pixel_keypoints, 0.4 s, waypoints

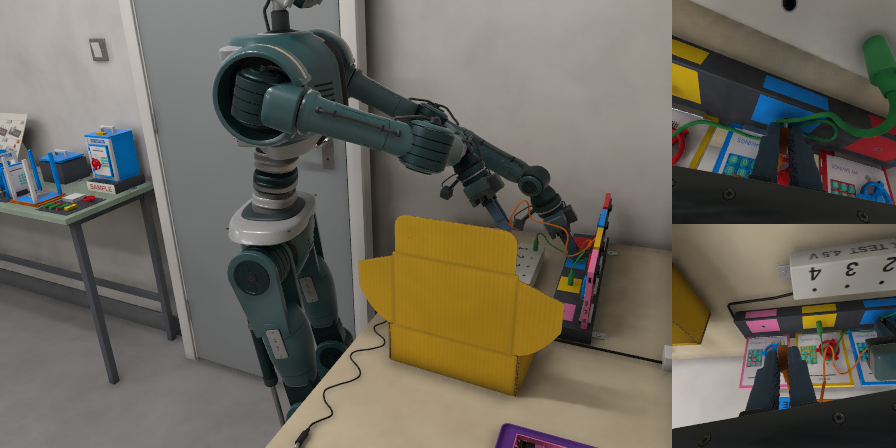R 381 4 1249, 53 85 -5, 44 -23 87, 10. L 592 69 1377, 54 83 16, 31 -37 87, 11. Base. Camera 676, -6 -92 -38

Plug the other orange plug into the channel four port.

R639434500666503504667500497 L706476501734529494734535501 B500500500
